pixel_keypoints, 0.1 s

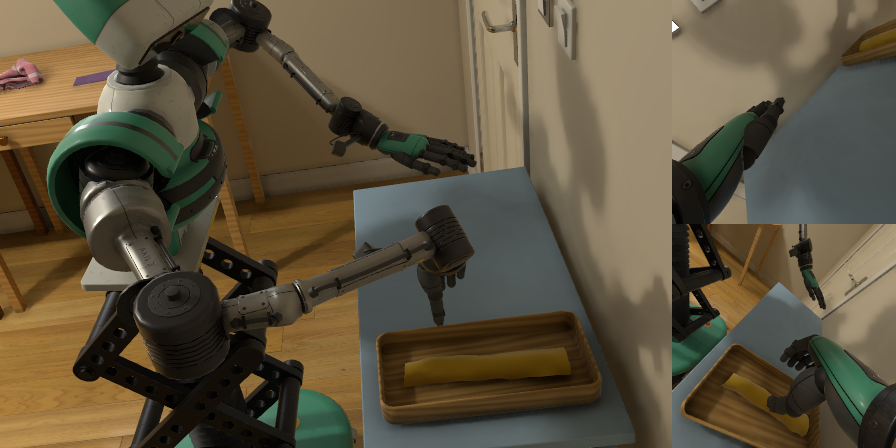R 148 113 1140, 16 80 58, -1 -59 81, 57, tips 15 11 124, 21 82 125, 4 82 125, -13 83 121, -27 85 109. L 187 -75 1557, 48 80 35, -78 21 58, 30, tips 56 -104 74, 27 -143 97, 5 -153 102, -17 -145 98, -40 -123 85. Base. Camera 1673, -16 -82 -55

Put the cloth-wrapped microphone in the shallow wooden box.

done
